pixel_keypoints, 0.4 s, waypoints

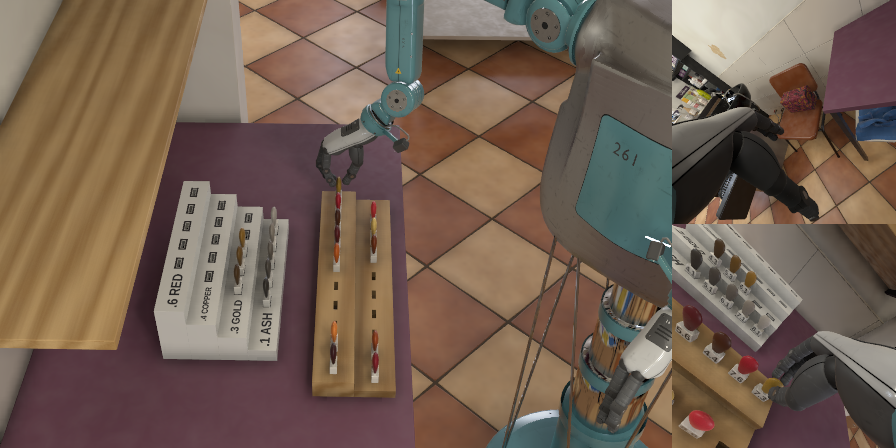R 6 -91 1809, -7 74 67, -100 -7 -3, 11, tips 15 33 124, 24 59 126, 6 60 126. L 394 225 1205, 0 74 67, 72 -47 51, 96, tips 15 12 123, 21 -106 124, 4 -106 125. Base. Camera 1247, 0 -74 -67

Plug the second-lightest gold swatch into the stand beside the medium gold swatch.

R508360501508433501497432501t500506499i500494499m500495499 L814662500 B500500500
